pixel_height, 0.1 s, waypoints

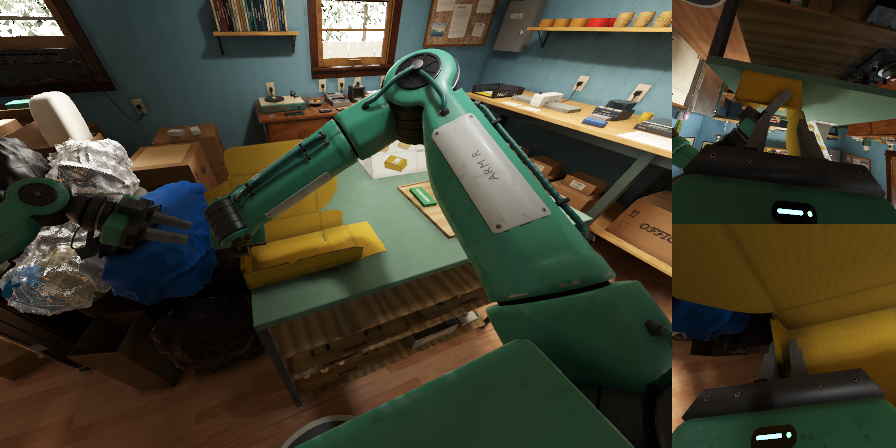R -244 440 414, -26 83 50, 95 12 30, 15. L -352 355 375, 77 58 26, -32 0 95, 40. Base. Head -20 41. Camera 488, 0 66 75, 100 0 0

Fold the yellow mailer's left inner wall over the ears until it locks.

R249243046502500494490 L183231136511521527500 B500500499 E500500
